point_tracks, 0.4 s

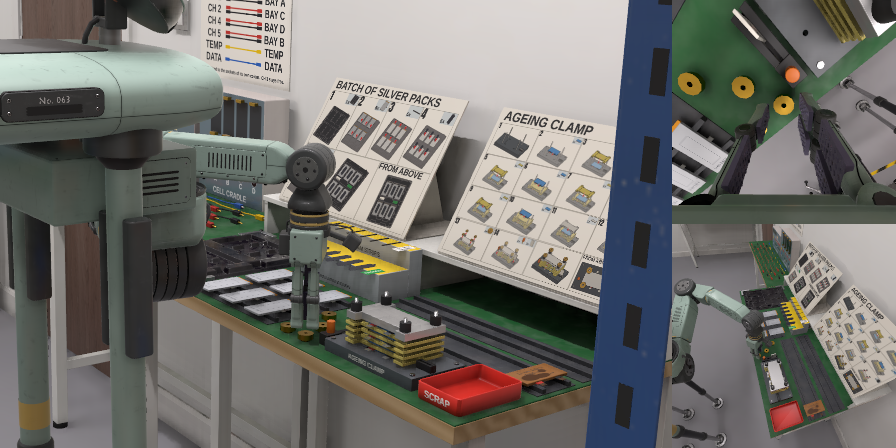R -48 146 1842, -3 97 23, -10 23 -97, 33. Base. Camera 1424, 4 -97 -23
0: (307.9, 241.4, 1.814)
1: (307.8, 307.2, 1.868)
2: (303.7, 317.1, 1.816)
base: (0.000, 0.000, 0.000)

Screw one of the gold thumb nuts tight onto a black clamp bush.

0: (307.1, 255.7, 1.820)
1: (307.0, 320.8, 1.874)
2: (302.8, 331.1, 1.822)
